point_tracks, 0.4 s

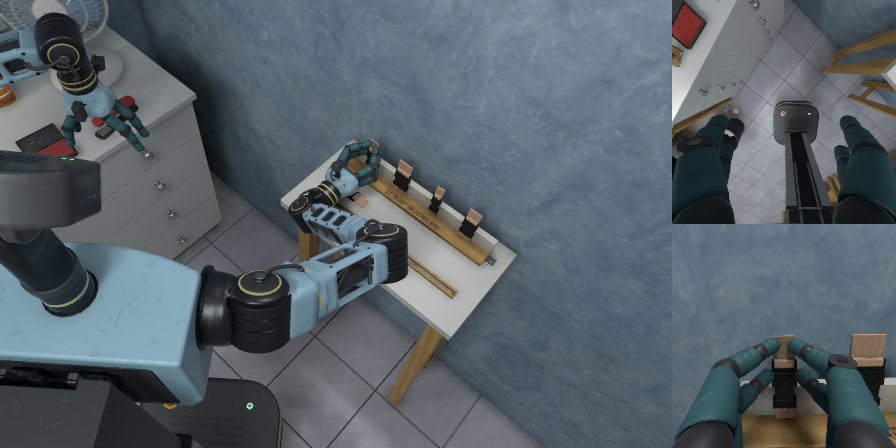R 83 -172 1230, 68 -68 28, 73 60 -32, 7, tips 20 -12 131, 19 12 131, -19 19 130, -19 -19 130. L -447 -171 993, -5 53 85, 100 7 1, 112, tips 19 66 131, 19 -66 131, -19 -66 131, -19 66 131. Base. Camera 1043, 5 -53 -85
0: (335.6, 184.5, 1.196)
1: (365.0, 148.6, 1.234)
2: (373.4, 154.7, 1.225)
3: (0.020, -0.012, 0.131)
4: (0.019, 0.012, 0.131)
5: (-0.019, 0.019, 0.130)
6: (-0.019, -0.019, 0.130)
10: (83.2, 89.0, 0.891)
11: (139.8, 137.6, 0.994)
12: (72.0, 132.8, 0.992)
13: (0.019, 0.066, 0.131)
14: (0.019, -0.066, 0.131)
15: (-0.019, -0.066, 0.131)
16: (-0.019, 0.066, 0.131)
base: (0.000, 0.000, 0.000)

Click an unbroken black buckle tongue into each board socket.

0: (336.2, 184.3, 1.200)
1: (366.7, 149.1, 1.236)
2: (372.9, 153.7, 1.229)
3: (0.019, 0.018, 0.112)
4: (0.019, -0.030, 0.097)
5: (-0.019, -0.022, 0.104)
6: (-0.019, 0.022, 0.103)
10: (85.8, 87.9, 0.895)
11: (141.8, 136.6, 0.997)
12: (74.1, 131.7, 0.995)
